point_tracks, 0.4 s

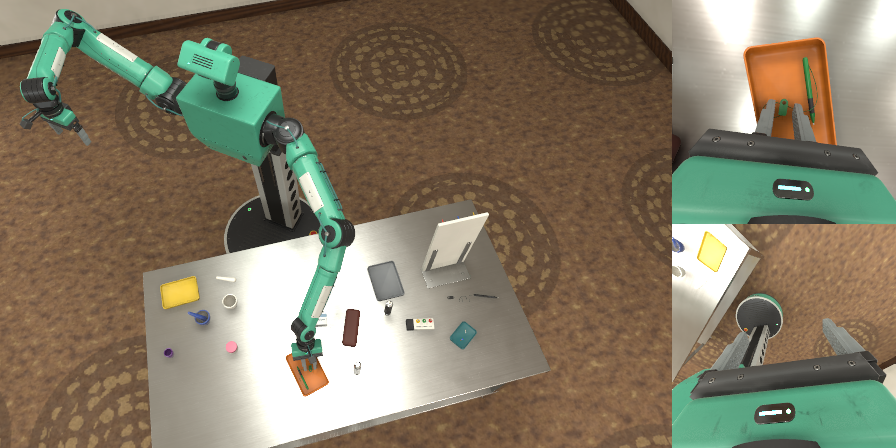R -891 -299 1588, 1 49 87, -91 -35 21, 110. L -100 542 1787, 8 82 57, -99 15 -8, 26. Base. Camera 2642, -1 -49 -87
0: (52.8, 109.8, 1.483)
1: (87.2, 140.7, 1.574)
2: (56.5, 128.8, 1.601)
10: (305.3, 344.3, 1.719)
11: (302.9, 366.4, 1.785)
12: (314.9, 364.4, 1.789)
base: (0.000, 0.000, 0.000)

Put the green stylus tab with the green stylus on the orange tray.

0: (52.8, 109.9, 1.483)
1: (87.2, 140.7, 1.574)
2: (56.5, 128.8, 1.601)
10: (304.3, 339.6, 1.677)
11: (301.8, 362.5, 1.743)
12: (314.1, 360.4, 1.747)
